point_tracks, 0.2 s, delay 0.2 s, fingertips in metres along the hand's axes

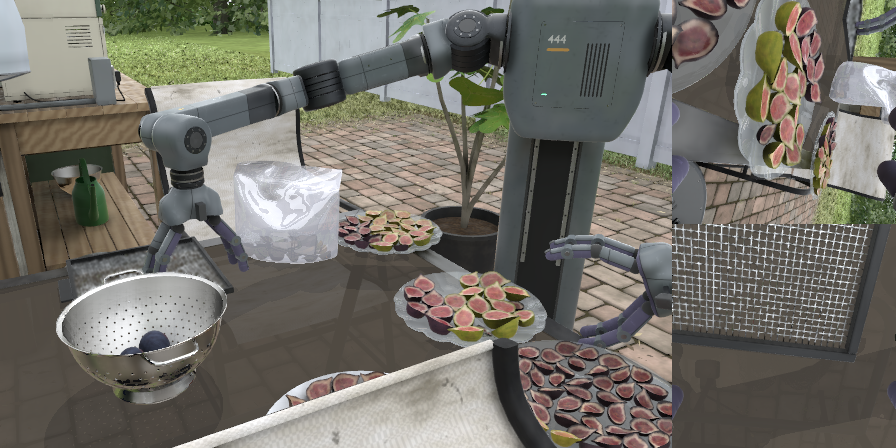R -269 94 1100, 1 93 36, 81 -22 55, 151, tips 22 -88 176, 22 87 176, -22 88 176, -22 -88 176. L 399 118 953, -80 25 55, -38 -92 -14, 145, tips 22 82 176, 22 -82 176, -22 -82 177, -22 82 176. Camera 547, 0 -93 -37
0: (190.4, 213.1, 1.057)
1: (153.3, 283.5, 1.053)
2: (236.4, 259.9, 1.147)
3 thumb: (0.022, -0.088, 0.176)
4 index: (0.022, 0.087, 0.176)
5 middle: (-0.022, 0.088, 0.176)
6 ring: (-0.022, -0.088, 0.176)
10: (651.4, 279.3, 0.887)
11: (556.7, 248.2, 0.942)
12: (588.1, 336.5, 0.964)
13 thumb: (0.022, 0.082, 0.176)
14 index: (0.022, -0.082, 0.176)
15 middle: (-0.022, -0.082, 0.177)
16 ring: (-0.022, 0.082, 0.176)

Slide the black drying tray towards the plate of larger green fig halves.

0: (159.8, 214.2, 1.070)
1: (121.5, 281.3, 1.075)
2: (209.7, 262.3, 1.151)
4 index: (0.022, 0.088, 0.175)
5 middle: (-0.022, 0.088, 0.175)
6 ring: (-0.022, -0.088, 0.175)
10: (651.3, 284.3, 0.890)
11: (556.3, 251.3, 0.944)
12: (588.7, 342.4, 0.968)
14 index: (0.022, -0.095, 0.172)
15 middle: (-0.022, -0.098, 0.171)
